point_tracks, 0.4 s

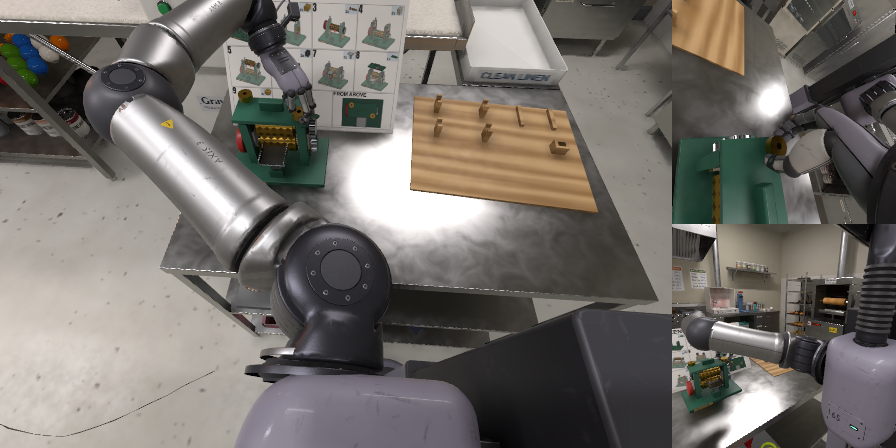R -72 -221 596, 0 50 86, 63 67 -39, 25, tips 12 19 104, 20 57 106, 5 58 105, -9 36 47. Base. Head -86 60. Camera 572, 0 -50 -87
0: (291.0, 49.6, 0.492)
1: (291.9, 104.4, 0.605)
2: (305.4, 116.7, 0.587)
3: (0.012, 0.019, 0.104)
4: (0.020, 0.057, 0.106)
5: (0.005, 0.058, 0.105)
6: (-0.009, 0.036, 0.047)
base: (0.000, 0.000, 0.000)
head: (-1.498, 1.048)

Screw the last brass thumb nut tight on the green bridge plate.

0: (290.9, 49.5, 0.492)
1: (290.0, 102.8, 0.607)
2: (307.1, 118.3, 0.585)
3: (0.012, 0.015, 0.104)
4: (0.020, 0.064, 0.106)
5: (0.005, 0.064, 0.105)
6: (-0.009, 0.035, 0.051)
